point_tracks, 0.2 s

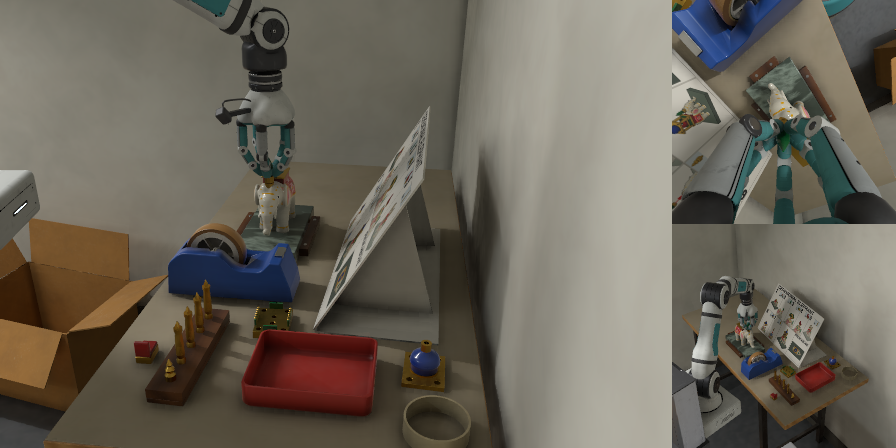R -127 -105 1151, -1 91 41, 11 -41 91, 11, tips 0 -14 146, 13 -4 146, 7 10 147, -8 11 146, -14 -4 147. Camera 547, 1 -91 -41
0: (265.3, 103.6, 1.101)
1: (265.9, 169.7, 1.137)
2: (269.3, 164.3, 1.165)
3: (0.000, -0.014, 0.146)
4: (0.013, -0.004, 0.146)
5: (0.007, 0.010, 0.147)
6: (-0.008, 0.011, 0.146)
7: (-0.014, -0.004, 0.147)

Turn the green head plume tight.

0: (265.1, 103.2, 1.101)
1: (264.0, 168.1, 1.142)
2: (270.6, 165.2, 1.158)
3: (0.000, -0.005, 0.141)
4: (0.001, 0.000, 0.139)
5: (-0.001, -0.001, 0.138)
6: (0.000, 0.000, 0.139)
7: (0.000, 0.000, 0.138)
